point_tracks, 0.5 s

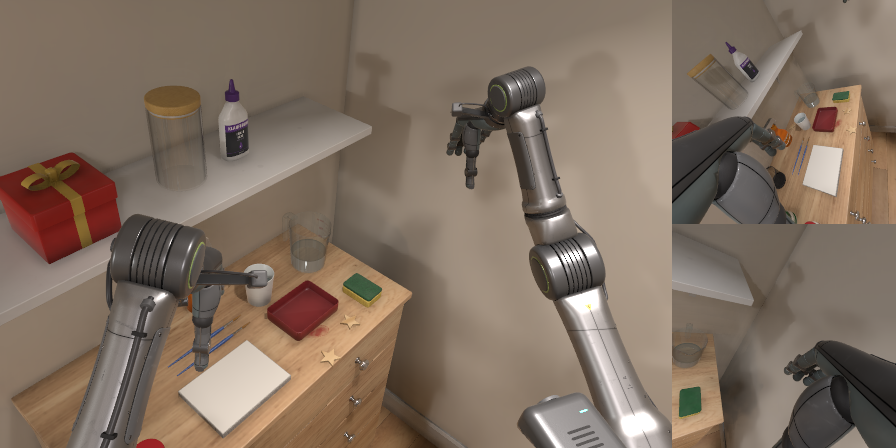R 274 -129 1138, -7 79 60, -8 -61 79, 114, tips 18 -13 147, 25 124 148, 5 125 149, -15 125 145, -33 123 122. L -184 138 745, -8 80 60, 8 60 -79, 114, tips 18 13 147, 28 -124 148, 8 -124 149, -12 -48 79, -26 -46 71. Camera 1885, 8 -79 -60
0: (473.6, 113.1, 1.066)
1: (469.4, 180.6, 1.085)
2: (452.7, 148.6, 1.191)
3: (0.018, -0.013, 0.147)
4: (0.025, 0.124, 0.148)
5: (0.005, 0.125, 0.149)
6: (-0.015, 0.125, 0.145)
7: (-0.033, 0.123, 0.122)
10: (199.4, 255.7, 0.673)
11: (200.1, 357.8, 0.692)
12: (211.0, 286.9, 0.798)
13: (0.018, 0.013, 0.147)
14: (0.028, -0.124, 0.148)
15: (0.008, -0.124, 0.149)
16: (-0.012, -0.048, 0.079)
17: (-0.026, -0.046, 0.071)

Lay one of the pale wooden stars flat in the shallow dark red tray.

0: (473.5, 113.1, 1.066)
1: (469.3, 180.6, 1.085)
2: (452.6, 148.6, 1.191)
10: (196.8, 260.2, 0.744)
11: (193.7, 354.7, 0.754)
12: (207.4, 293.0, 0.866)
17: (-0.025, -0.047, 0.072)
